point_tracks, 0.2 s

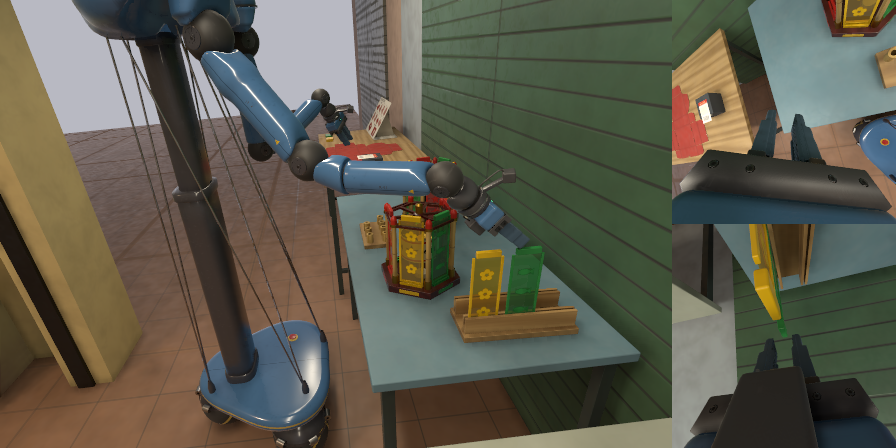R 400 29 826, 80 54 27, -2 -42 91, 24. L 51 -365 1625, 51 61 61, -34 79 -51, 24. Base. Camera 1447, -9 -90 -42
0: (478.0, 206.5, 0.794)
1: (520.5, 240.9, 0.806)
2: (511.4, 231.9, 0.846)
10: (332.7, 117.7, 1.552)
11: (345.2, 142.6, 1.614)
12: (348.4, 135.8, 1.637)
base: (0.000, 0.000, 0.000)

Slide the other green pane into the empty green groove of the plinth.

0: (481.0, 209.1, 0.797)
1: (523.3, 243.5, 0.808)
2: (514.3, 234.3, 0.849)
10: (332.7, 117.7, 1.552)
11: (345.2, 142.6, 1.614)
12: (348.4, 135.8, 1.636)
